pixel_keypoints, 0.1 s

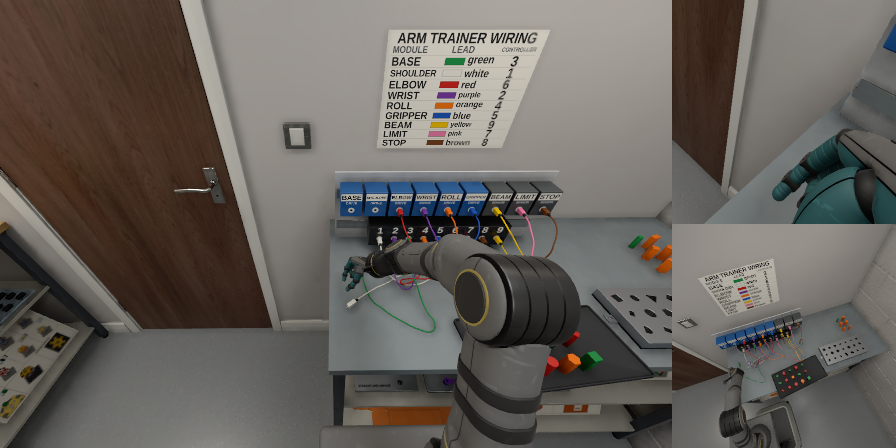R 30 164 743, -42 81 42, -24 -54 81, 13, tips 13 21 104, 13 58 106, 5 37 62. Base. Camera 666, 0 -77 -63

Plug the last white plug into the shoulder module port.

R549549538527603509521592504t500500500i501500500m499501500 B500500500
